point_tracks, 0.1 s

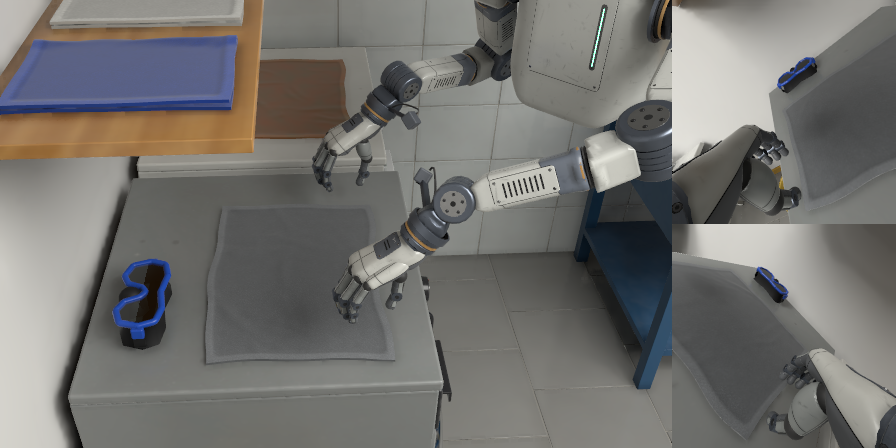R 16 -82 1477, -5 81 58, -95 14 -28, 49, tips 15 16 124, 21 78 126, 4 80 125, -12 80 122, -28 82 109. L 53 121 1156, -4 81 59, 99 -6 15, 48, tips 15 -16 124, 21 -78 126, 4 -80 125, -12 -80 122, -28 -82 109. Camera 891, 0 -80 -60
0: (347.2, 126.2, 1.407)
1: (360.0, 178.4, 1.486)
2: (326.7, 183.0, 1.467)
3: (0.015, 0.016, 0.124)
4: (0.021, 0.078, 0.126)
5: (0.004, 0.080, 0.125)
6: (-0.012, 0.080, 0.122)
7: (-0.028, 0.082, 0.109)
10: (375.5, 239.8, 1.085)
11: (391.6, 300.5, 1.162)
12: (348.0, 304.0, 1.151)
13: (0.015, -0.016, 0.124)
14: (0.021, -0.078, 0.126)
15: (0.004, -0.080, 0.125)
16: (-0.012, -0.080, 0.122)
17: (-0.028, -0.082, 0.109)

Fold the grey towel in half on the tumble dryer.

0: (353.9, 132.4, 1.406)
1: (366.5, 184.9, 1.485)
2: (332.4, 188.2, 1.468)
3: (0.015, 0.014, 0.124)
4: (0.021, 0.079, 0.126)
6: (-0.012, 0.079, 0.122)
10: (377.2, 260.2, 1.102)
11: (392.9, 320.4, 1.175)
12: (348.6, 321.2, 1.169)
13: (0.015, -0.014, 0.124)
14: (0.021, -0.079, 0.126)
16: (-0.012, -0.079, 0.122)
